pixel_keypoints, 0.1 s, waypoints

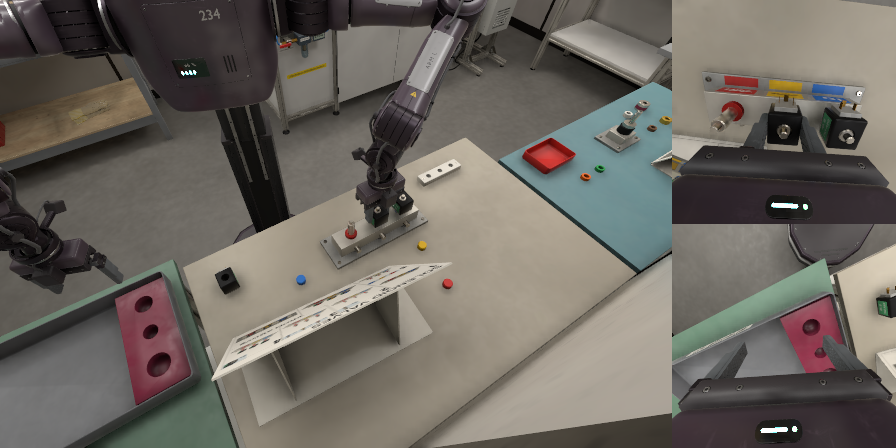R -518 121 686, 2 58 81, 98 -16 9, 110. L 108 -27 860, 2 58 81, 86 -43 28, 42. Base. Camera 1620, -2 -58 -81

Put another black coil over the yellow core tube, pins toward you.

R210540500219592500285576500 L544435501552474503527493497 B500500500
